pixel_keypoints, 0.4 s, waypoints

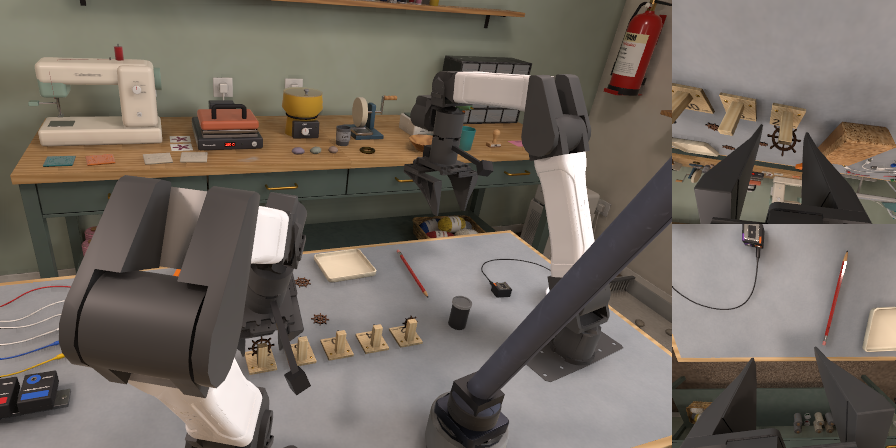R 241 -35 1030, -7 91 40, -85 15 -50, 75. L -110 184 726, -23 54 81, -94 8 -32, 53. Camera 541, 8 -88 -46

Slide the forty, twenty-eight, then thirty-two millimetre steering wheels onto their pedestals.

L435635500405687503445677497
